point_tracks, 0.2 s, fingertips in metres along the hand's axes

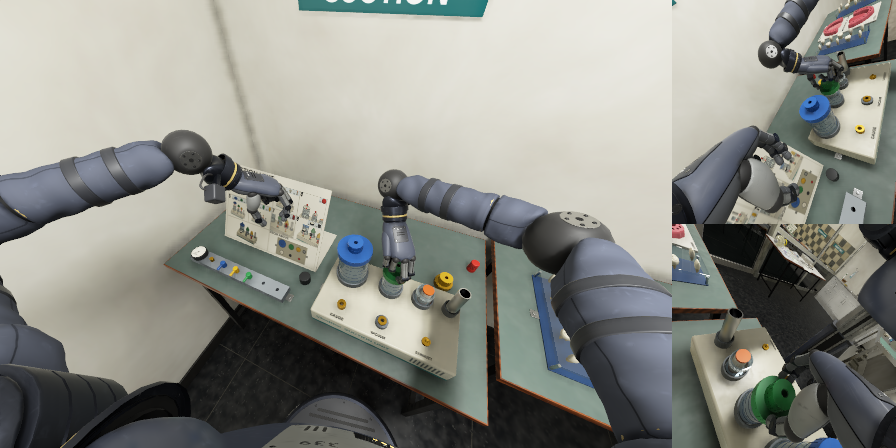R 166 115 605, 0 70 72, 14 71 -69, 52, tips 15 13 124, 24 80 125, 7 80 125, -10 40 66, -22 39 59. L -155 -15 550, 0 69 73, -88 35 -33, 34, tips 15 -22 125, 24 -71 125, 7 -71 126, -10 -41 65, -21 -39 60. Base. Camera 1471, 0 -68 -73
0: (406.9, 236.6, 0.519)
1: (392.3, 254.8, 0.629)
2: (401.2, 277.3, 0.580)
3 thumb: (0.015, 0.013, 0.124)
4 index: (0.024, 0.080, 0.125)
5 middle: (0.007, 0.080, 0.125)
6 ring: (-0.010, 0.040, 0.066)
7 little: (-0.022, 0.039, 0.059)
10: (260.3, 176.0, 0.463)
11: (261.3, 220.8, 0.541)
12: (282.5, 213.4, 0.559)
13 thumb: (0.015, -0.022, 0.125)
14 index: (0.024, -0.071, 0.125)
15 middle: (0.007, -0.071, 0.126)
16 ring: (-0.010, -0.041, 0.065)
17 little: (-0.021, -0.039, 0.060)
base: (0.000, 0.000, 0.000)

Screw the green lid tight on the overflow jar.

0: (407.3, 236.9, 0.518)
1: (392.6, 254.7, 0.630)
2: (401.4, 277.4, 0.580)
6 ring: (-0.010, 0.041, 0.066)
7 little: (-0.021, 0.039, 0.059)
10: (260.7, 176.0, 0.463)
11: (261.6, 220.8, 0.541)
12: (282.8, 213.4, 0.559)
16 ring: (-0.010, -0.040, 0.065)
